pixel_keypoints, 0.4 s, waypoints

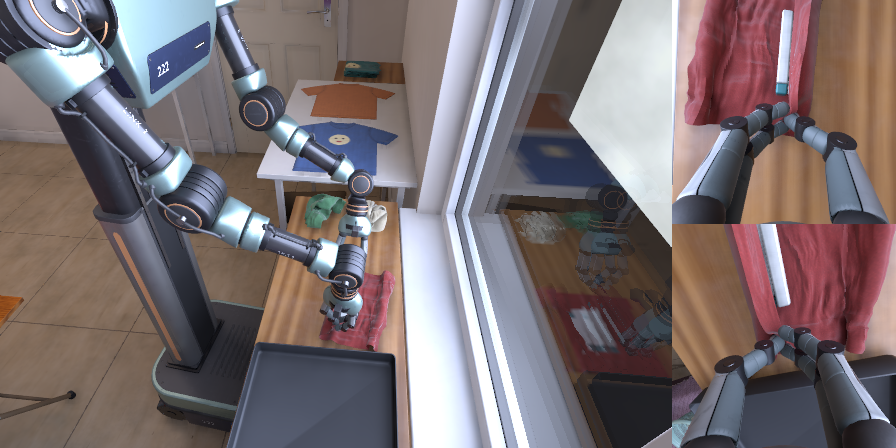R 7 240 935, -7 66 75, 94 30 -17, 0, tips 0 -8 146, 12 2 147, -12 2 148. L 40 116 1078, -11 97 23, -99 -13 6, 0, tips 0 9 145, 12 -2 146, -12 -1 147. Base. Camera 846, 1 -75 -66

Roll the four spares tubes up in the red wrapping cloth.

R507606503499640503506647499t500511495i500491496m500490495 L518499499509560498516560503t500480489i500515492m500517490 B500500500
